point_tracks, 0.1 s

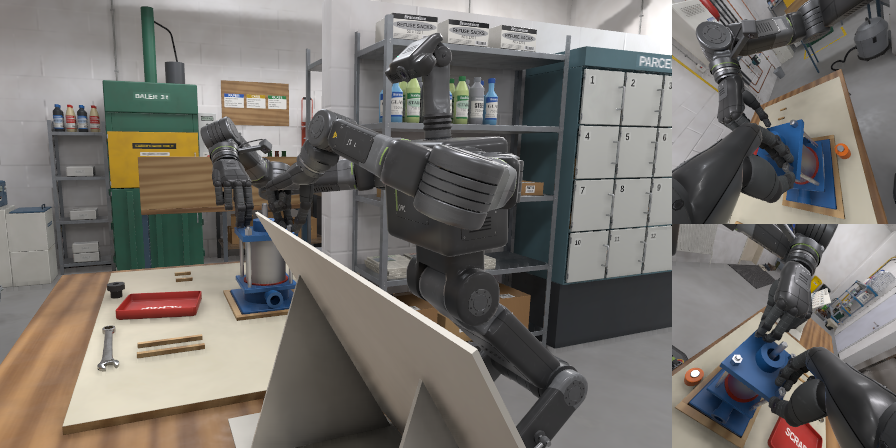R -204 -7 1022, 4 100 7, 40 5 -91, 16, tips 20 31 125, 24 62 125, 6 62 126, -10 40 66, -21 39 59. L -91 3 968, -8 97 22, 76 20 -62, 11, tips 15 -34 124, 24 -60 125, 7 -61 125, -10 -40 58, -22 -41 52. Base. Camera 343, 1 -99 -16
0: (237.4, 163.9, 1.014)
1: (238.3, 219.6, 1.038)
2: (242.0, 220.3, 1.005)
3: (0.020, 0.031, 0.125)
4: (0.024, 0.062, 0.125)
5: (0.006, 0.062, 0.126)
6: (-0.010, 0.040, 0.066)
7: (-0.021, 0.039, 0.059)
10: (294.4, 165.5, 0.942)
11: (296.0, 225.8, 0.959)
12: (285.3, 222.7, 0.978)
13: (0.015, -0.034, 0.124)
14: (0.024, -0.060, 0.125)
15: (0.007, -0.061, 0.125)
16: (-0.010, -0.040, 0.058)
17: (-0.022, -0.041, 0.052)
base: (0.000, 0.000, 0.000)

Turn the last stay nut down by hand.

0: (234.2, 164.0, 1.010)
1: (235.1, 220.0, 1.031)
2: (243.8, 220.0, 1.011)
3: (0.016, 0.036, 0.125)
4: (0.024, 0.057, 0.125)
5: (0.006, 0.056, 0.126)
6: (-0.010, 0.041, 0.066)
10: (295.4, 165.4, 0.947)
11: (297.3, 225.2, 0.966)
12: (283.6, 223.1, 0.973)
13: (0.015, -0.032, 0.125)
14: (0.024, -0.059, 0.125)
15: (0.007, -0.056, 0.125)
16: (-0.010, -0.040, 0.066)
17: (-0.021, -0.039, 0.059)
